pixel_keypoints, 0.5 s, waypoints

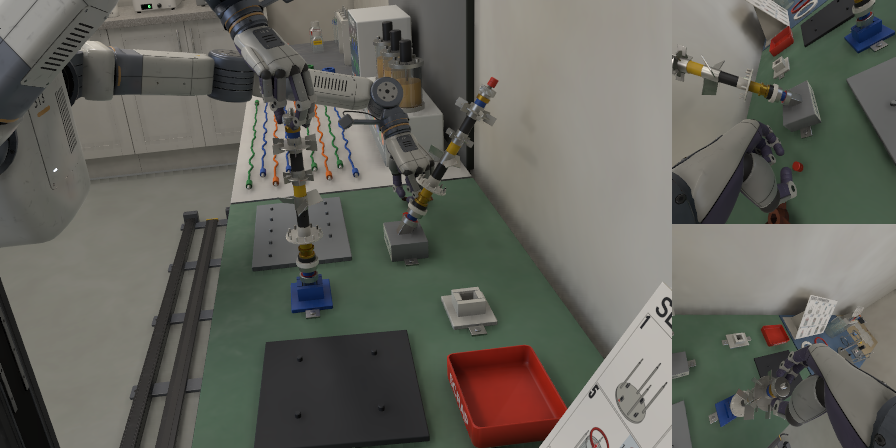R -69 -163 1022, 9 90 43, 66 27 -70, 28, tips 14 25 124, 24 69 126, 6 66 125, -10 43 56, -22 41 51. L 148 -47 1388, 9 90 43, -41 -36 84, 9, tips 17 -30 107, 18 -64 108, 7 -43 74, -10 -40 66, -21 -39 59. Camera 612, -9 -90 -43

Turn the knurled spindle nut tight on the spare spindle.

R445221499437343481471337518t500499500i500502500m500503500r500498504l500499504 L567384499565461501574470497t500500500i500500500m500500500r500500499l500501501
